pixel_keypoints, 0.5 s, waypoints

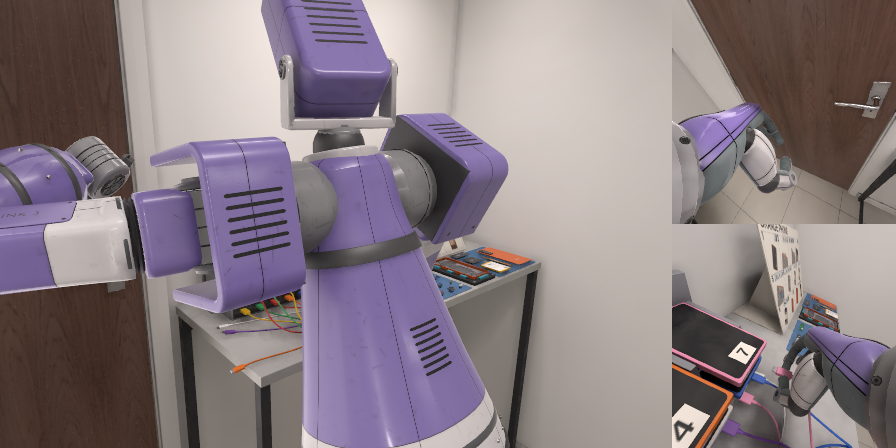R 23 108 1389, -17 89 43, 76 -15 63, 0, tips 19 35 106, 21 56 108, 7 45 62, -10 43 56. L -441 66 842, 2 81 58, 100 3 -8, 12, tips 18 -28 106, 18 -66 108, 6 -44 74, -10 -40 66. Base. Camera 1428, 1 -96 -27

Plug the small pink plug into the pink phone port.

R512498505500556504508553507t501503499i499495497m500500501r500500500 L216469500251557500232556501t500500501i500500499m500500500r500500500 B500500500
